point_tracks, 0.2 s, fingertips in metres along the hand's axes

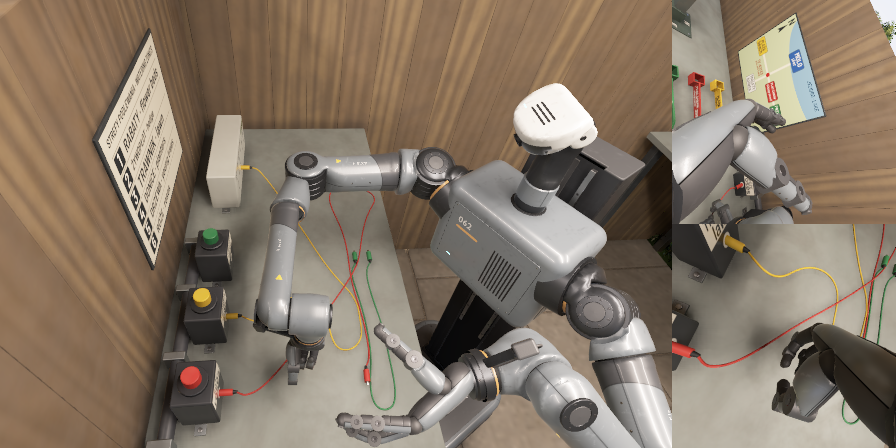R -90 323 859, -19 96 20, 6 -20 98, 7, tips 17 30 108, 25 63 108, 6 44 75, -13 40 67. L 39 197 525, -91 -37 16, 40 -86 30, 96, tips 17 13 122, 29 -106 123, 6 -107 125, -18 -107 121. Base. Camera 931, 6 -68 -73
0: (302.1, 323.8, 0.835)
1: (291.4, 379.1, 0.846)
2: (293.5, 371.9, 0.872)
3 thumb: (0.017, 0.030, 0.108)
4 index: (0.025, 0.063, 0.108)
5 middle: (0.006, 0.044, 0.075)
6 ring: (-0.013, 0.040, 0.067)
10: (454.3, 416.8, 0.506)
11: (381.7, 332.8, 0.542)
12: (347.4, 420.5, 0.508)
13 thumb: (0.017, 0.013, 0.122)
14 index: (0.029, -0.106, 0.123)
15 middle: (0.006, -0.107, 0.125)
16 ring: (-0.018, -0.107, 0.121)
base: (0.000, 0.000, 0.000)

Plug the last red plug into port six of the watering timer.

0: (309.2, 321.1, 0.842)
1: (300.7, 376.1, 0.854)
2: (300.6, 368.7, 0.880)
6 ring: (-0.013, 0.040, 0.066)
10: (454.4, 416.8, 0.506)
11: (381.8, 332.8, 0.542)
12: (347.5, 420.5, 0.508)
